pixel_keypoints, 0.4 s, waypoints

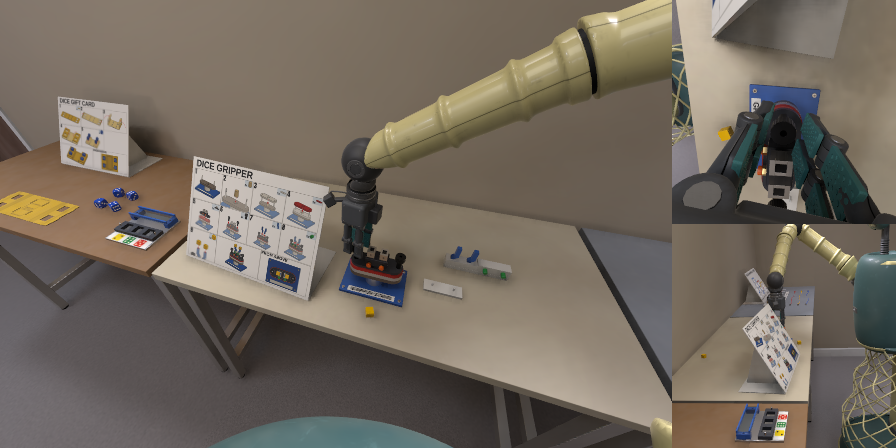R 54 50 671, 0 76 65, 50 -56 66, 31. Base. Camera 605, 0 -76 -65

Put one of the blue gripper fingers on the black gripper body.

R523465488516531493523516486 B500500500
